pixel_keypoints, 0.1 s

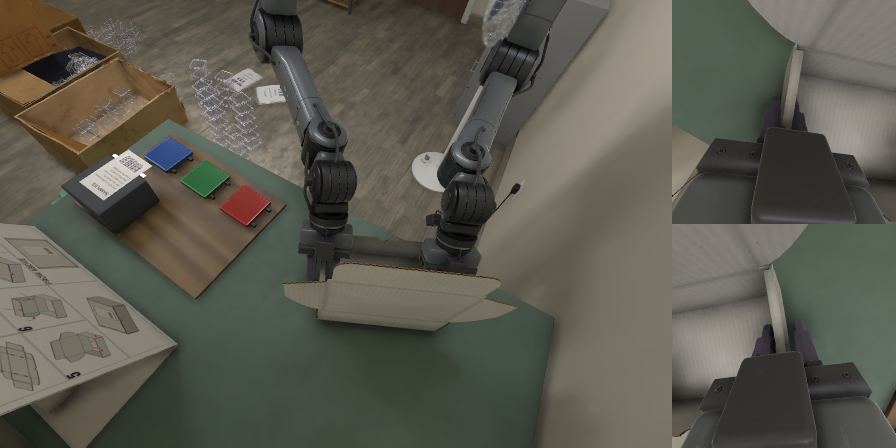R -29 114 616, -11 90 43, -99 -11 -2, 30. L 200 148 624, -11 89 45, -99 -11 -2, 13. Base. Camera 1457, 8 -52 -85

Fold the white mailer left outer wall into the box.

R491500494498583495473579495 L613532517591606513603609512
